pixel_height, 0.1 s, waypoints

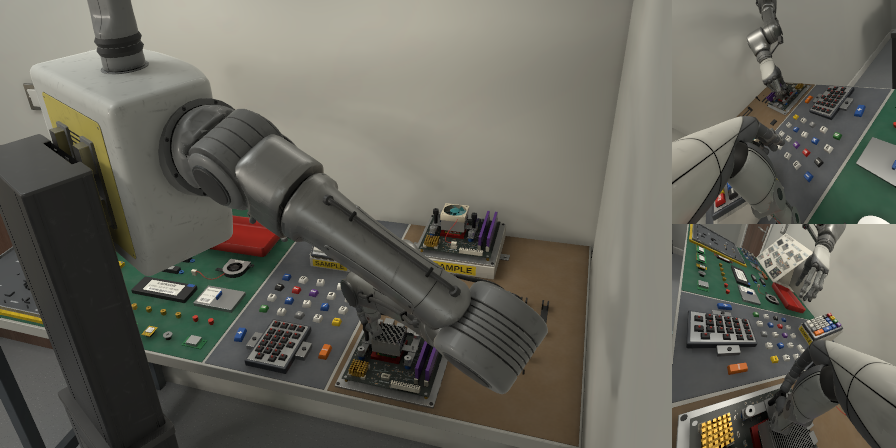R 5 813 975, -1 100 0, -37 0 93, 1, tips 18 38 121, 19 62 124, 7 49 68, -11 47 60. L -214 747 1273, 0 100 0, -76 0 65, 104, tips 9 10 133, 25 -112 135, 7 -113 135, -11 -113 131. Base. Camera 880, -4 51 86, 100 7 0

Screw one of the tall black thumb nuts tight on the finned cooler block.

R366326066502585499499t501512496i503486493m500499501r500500500 L267226133 B500500500
